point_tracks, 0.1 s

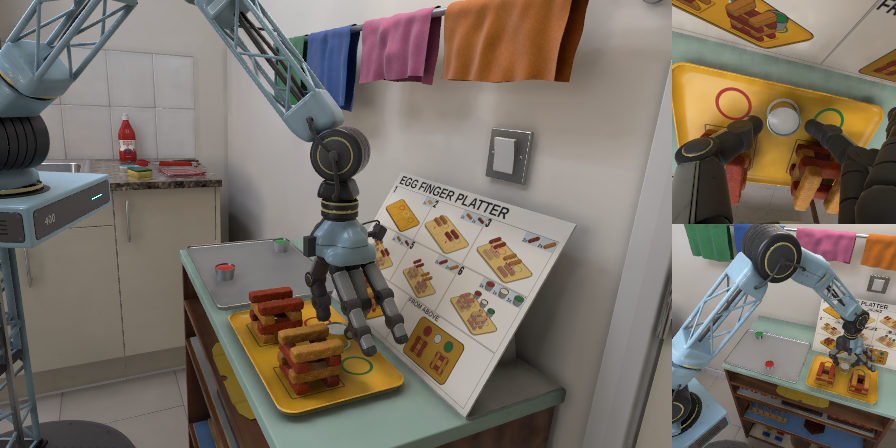R 2 159 794, -2 97 24, 59 21 -78, 52, tips 0 -39 176, 30 122 159, 0 37 178, -30 119 162. Camera 1277, 5 -96 -27
0: (337.7, 249.2, 0.765)
1: (323.8, 309.5, 0.822)
2: (349.0, 325.1, 0.766)
3: (0.000, -0.039, 0.176)
4: (0.030, 0.122, 0.159)
5: (0.000, 0.037, 0.178)
6: (-0.030, 0.119, 0.162)

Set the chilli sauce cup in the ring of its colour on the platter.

0: (334.6, 231.7, 0.772)
1: (320.3, 292.5, 0.830)
2: (346.6, 307.1, 0.771)
4: (0.030, 0.124, 0.157)
5: (0.000, 0.038, 0.178)
6: (-0.030, 0.125, 0.158)
